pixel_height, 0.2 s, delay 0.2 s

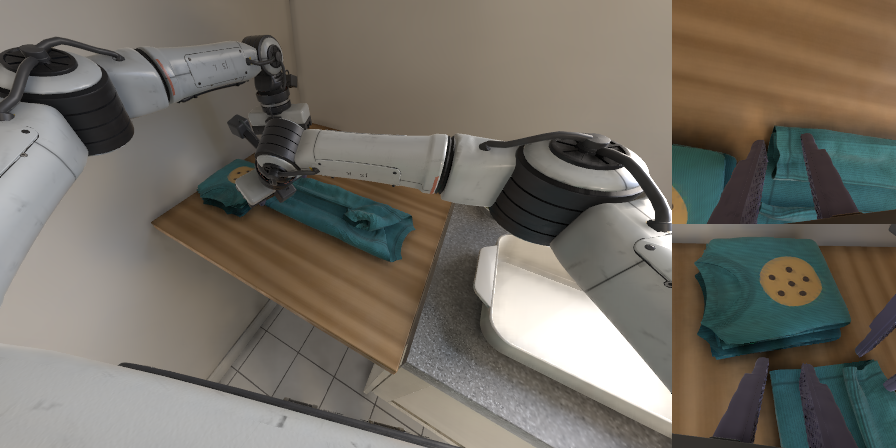R -165 363 411, -36 78 51, 74 -10 67, 32. L -109 365 510, 12 99 -3, 98 -12 -17, 36. Base. Head 12 49. Camera 403, 0 75 66, 100 0 0

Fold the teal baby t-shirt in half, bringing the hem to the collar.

R266196033501501500500 L295172033500503500500 B500500500
